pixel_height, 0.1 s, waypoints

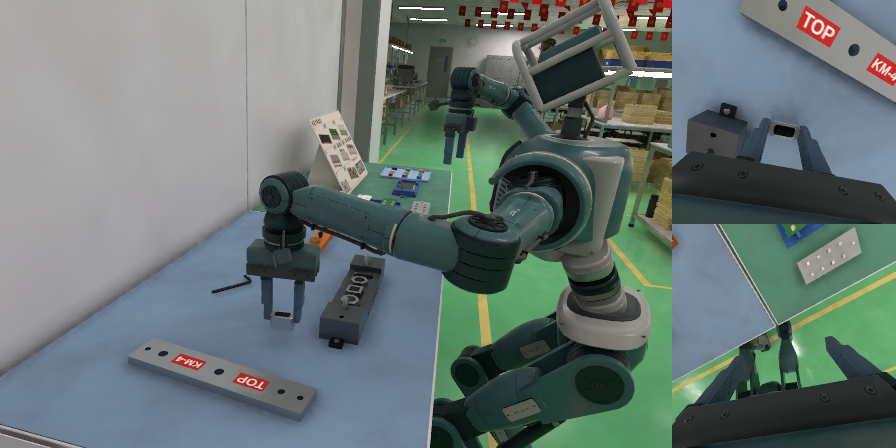R 344 231 1289, 0 100 0, 50 0 87, 110. L -68 400 686, 0 100 -1, -99 0 14, 39. Base. Camera 458, 2 33 94, 100 -5 0

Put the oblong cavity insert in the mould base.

L287293087500500500490 B500500500
